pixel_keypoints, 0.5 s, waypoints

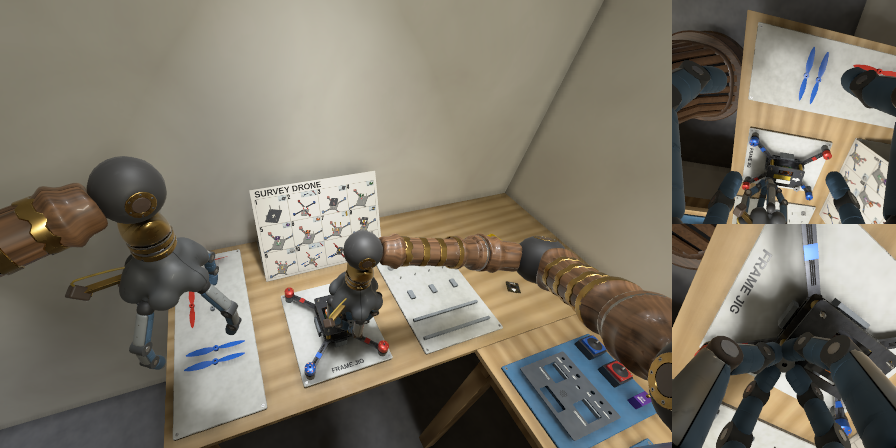R 40 262 855, -6 74 67, -16 -67 72, 14, tips 0 -15 178, 15 -5 178, -2 18 178, -17 -1 178. L -271 166 584, -6 74 67, -97 -20 13, 150, tips 0 85 179, 85 0 179, 0 -85 179, -85 0 179. Base. Camera 852, 6 -73 -68

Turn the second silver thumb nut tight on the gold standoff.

R517605502511648509516641495t500512493i482516488m502480488r520498488 L332573500309617501395651500t500500500i500500500m500500500r500500500 B500500500
